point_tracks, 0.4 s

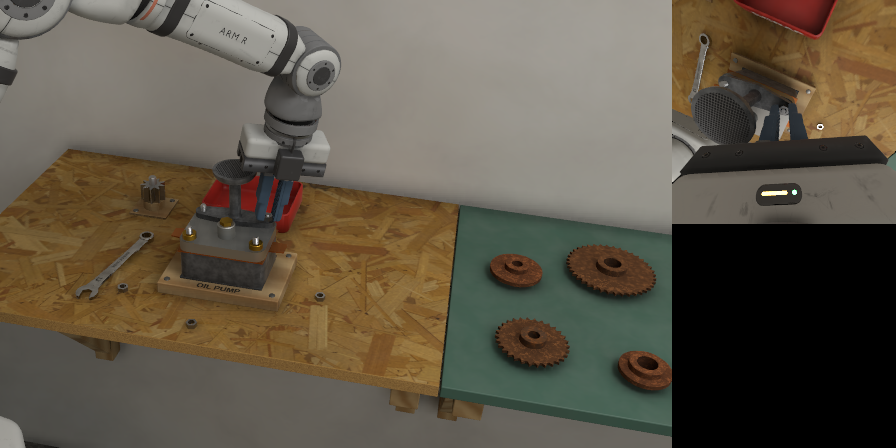R -92 -19 1116, -24 81 54, 94 5 34, 12. Camera 685, 6 -84 -53
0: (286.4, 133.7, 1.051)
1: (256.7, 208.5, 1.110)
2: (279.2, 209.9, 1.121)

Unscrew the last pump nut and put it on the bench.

0: (285.9, 134.1, 1.053)
1: (264.4, 212.4, 1.109)
2: (270.9, 206.3, 1.126)
